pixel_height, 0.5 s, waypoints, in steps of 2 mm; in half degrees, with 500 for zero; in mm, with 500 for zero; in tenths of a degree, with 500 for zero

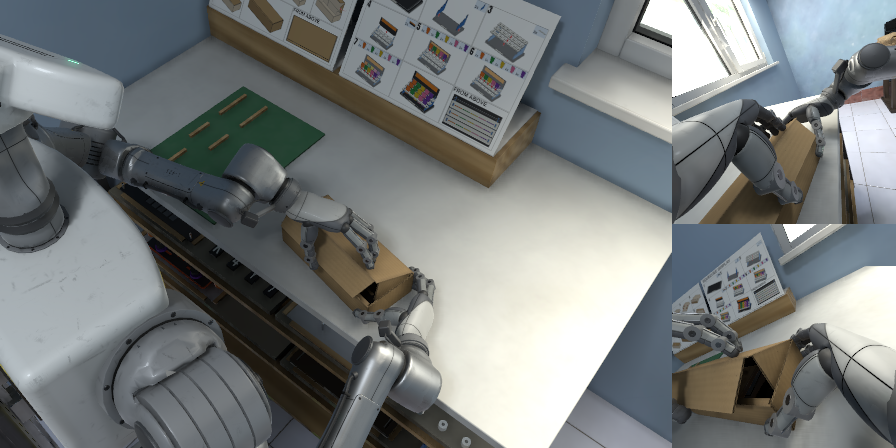R 104 1039 690, -54 45 71, 79 -2 61, 104, tips 9 -11 131, 24 122 128, 7 120 129, -11 120 127. L 23 973 711, 28 92 -28, -94 31 10, 92, tips 10 3 134, 24 -105 136, 7 -105 135, -11 -105 131. Base. Camera 1854, 1 77 64, 100 -1 0

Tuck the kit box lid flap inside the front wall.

R383292408500500499497t496527502i500485505m500494501r501494502 L351254440500499493499t500499500i501500500m500500500r500500500 B500500500
